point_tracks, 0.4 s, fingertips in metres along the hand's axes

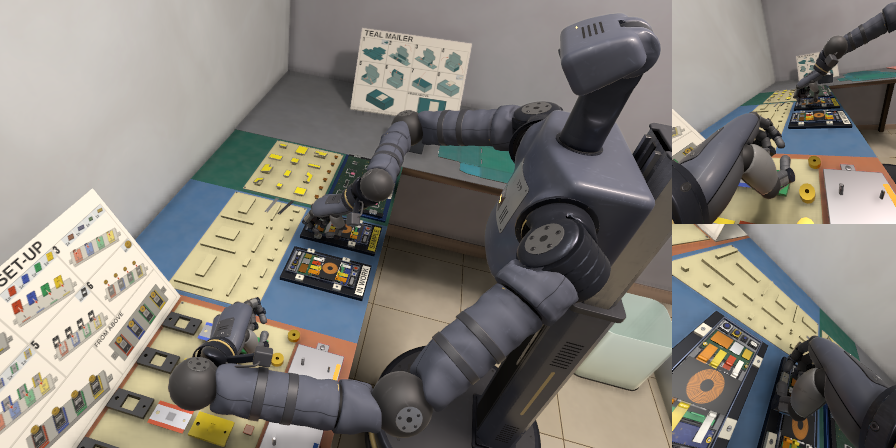R -34 29 1137, -11 70 70, -94 -31 16, 7, tips 17 30 107, 18 62 108, 6 43 74, -10 40 66, -22 39 60. L -134 200 860, 38 34 86, 16 89 -43, 4, tips 18 -34 107, 18 -61 108, 6 -43 73, -10 -40 66, -21 -39 59. Base. Camera 790, 10 -76 -65
0: (325.9, 199.1, 1.053)
1: (326.5, 236.1, 1.135)
2: (316.3, 232.7, 1.139)
3 thumb: (0.017, 0.030, 0.107)
4 index: (0.018, 0.062, 0.108)
5 middle: (0.006, 0.043, 0.074)
6 ring: (-0.010, 0.040, 0.066)
7 little: (-0.022, 0.039, 0.060)
10: (228.4, 317.6, 0.757)
11: (265.6, 334.1, 0.855)
12: (264.4, 321.8, 0.865)
13 thumb: (0.018, -0.034, 0.107)
14 index: (0.018, -0.061, 0.108)
15 middle: (0.006, -0.043, 0.073)
16 ring: (-0.010, -0.040, 0.066)
17 little: (-0.021, -0.039, 0.059)
base: (0.000, 0.000, 0.000)

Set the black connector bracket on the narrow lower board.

0: (308.9, 174.6, 1.121)
1: (309.6, 212.0, 1.200)
2: (300.8, 208.7, 1.205)
3 thumb: (0.017, 0.031, 0.105)
4 index: (0.018, 0.060, 0.107)
5 middle: (0.006, 0.043, 0.072)
6 ring: (-0.010, 0.041, 0.064)
7 little: (-0.021, 0.040, 0.058)
10: (228.3, 317.8, 0.757)
11: (265.6, 334.2, 0.855)
12: (264.4, 322.0, 0.865)
13 thumb: (0.018, -0.034, 0.106)
15 middle: (0.006, -0.044, 0.073)
17 little: (-0.021, -0.040, 0.059)
